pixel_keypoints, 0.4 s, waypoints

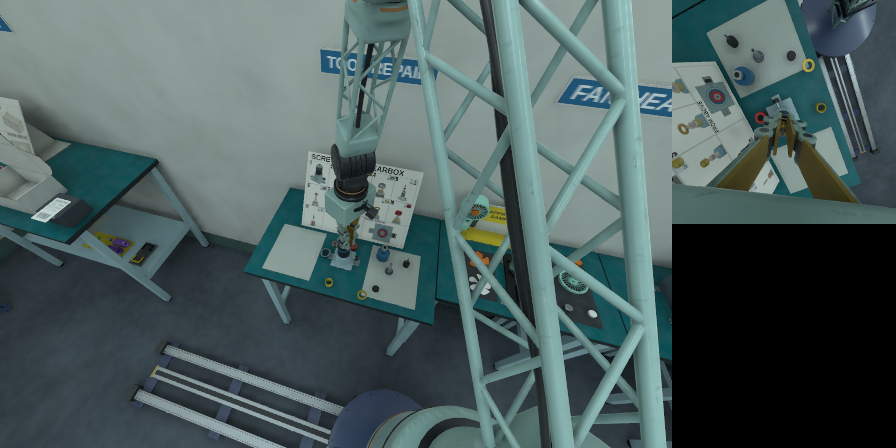R 39 57 871, 0 61 79, -74 53 -41, 10. Camera 864, 0 -61 -79

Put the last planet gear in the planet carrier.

R512490500515519502507529498
